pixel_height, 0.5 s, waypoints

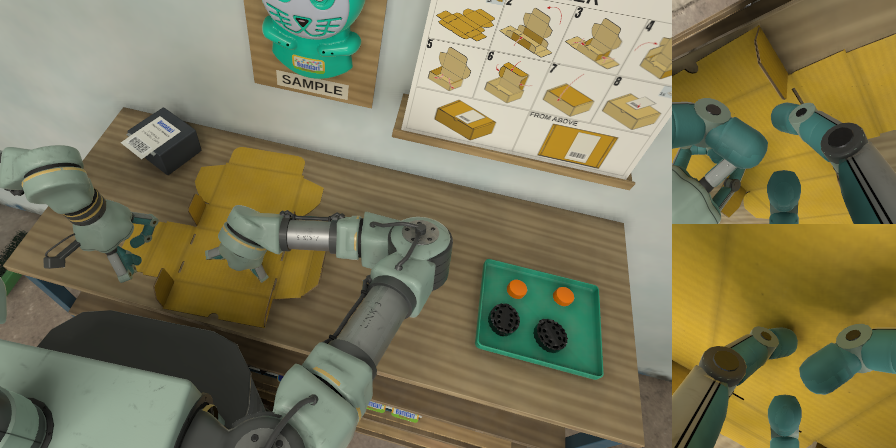R -164 866 478, -19 92 33, -34 25 -91, 10, tips 0 1 146, 16 10 108, -16 10 108. L -336 755 403, 17 98 -3, -97 17 17, 10, tips 0 0 147, 17 -10 108, -16 -9 109. Base. Camera 884, 3 84 54, 100 -4 0

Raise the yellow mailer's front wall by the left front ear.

R243257006498501499507t500487506i500500501m499500501 L135258129500500500617t500576502i549472539m450471539 B500500500
